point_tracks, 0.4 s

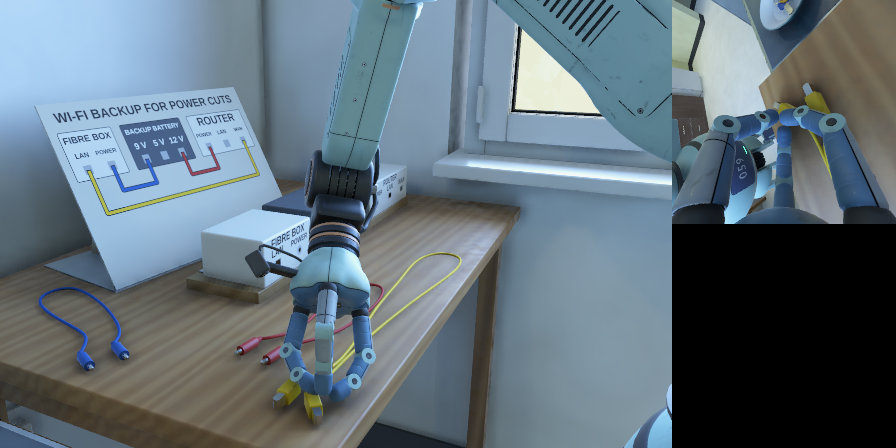R -12 166 624, -6 86 -51, 4 51 86, 10, tips 0 -16 145, 10 -3 141, -11 7 145. Base. Camera 1144, 0 -96 -29
0: (330.7, 278.9, 0.685)
1: (322.6, 381.3, 0.611)
2: (324.1, 389.6, 0.637)
3: (0.000, -0.016, 0.145)
4: (0.010, -0.003, 0.141)
5: (-0.011, 0.007, 0.145)
base: (0.000, 0.000, 0.000)

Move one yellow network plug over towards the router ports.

0: (330.9, 275.7, 0.690)
1: (322.8, 373.6, 0.607)
2: (325.7, 388.2, 0.651)
3: (0.000, -0.021, 0.147)
4: (0.026, 0.019, 0.150)
5: (-0.018, 0.011, 0.146)
